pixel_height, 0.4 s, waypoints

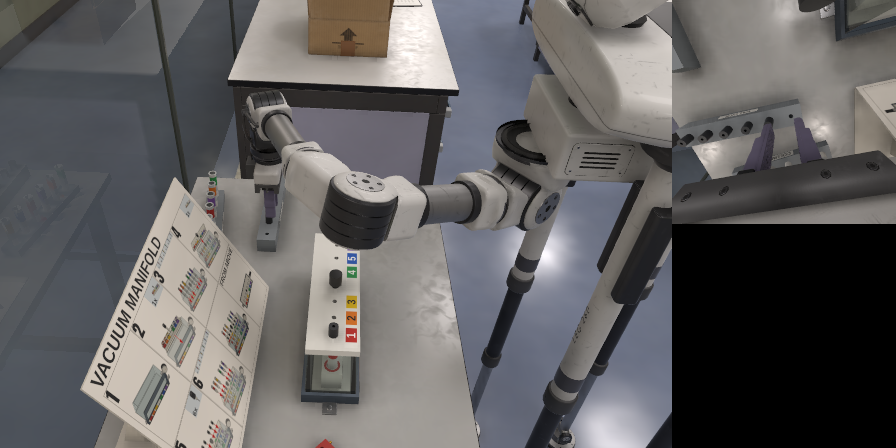R -110 724 926, 0 100 0, -2 0 -100, 28. Base. Camera 827, 2 64 77, 100 -3 0

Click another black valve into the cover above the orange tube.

R267204081500500501500 B500500500
